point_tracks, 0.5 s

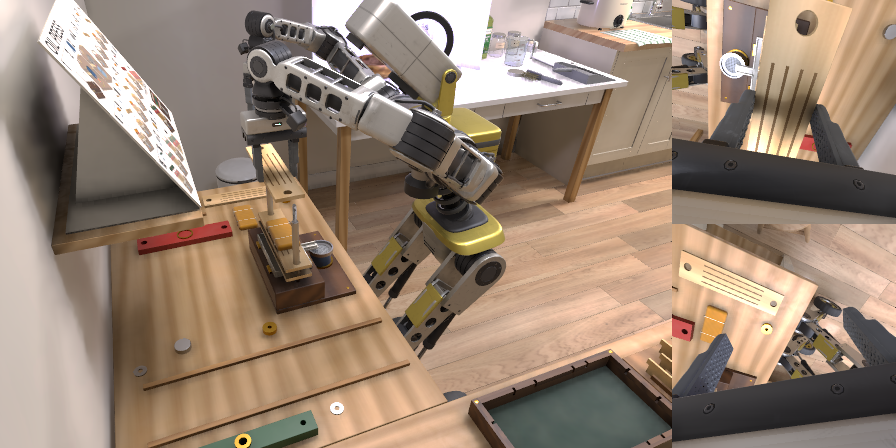R -200 -344 1366, -2 83 56, 53 -47 71, 110. L -115 -100 933, -1 83 55, -93 19 -32, 55. Base. Camera 1539, 2 -83 -56
0: (261.4, 58.2, 1.299)
1: (249.3, 108.4, 1.320)
2: (278.3, 94.8, 1.412)
10: (272.0, 111.4, 0.867)
11: (256.5, 174.3, 0.921)
12: (294.2, 168.0, 0.945)
base: (0.000, 0.000, 0.000)

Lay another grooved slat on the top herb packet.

0: (261.5, 58.2, 1.299)
1: (249.4, 108.4, 1.321)
2: (278.4, 94.9, 1.413)
10: (279.9, 113.6, 0.895)
11: (266.2, 173.7, 0.952)
12: (298.0, 168.6, 0.973)
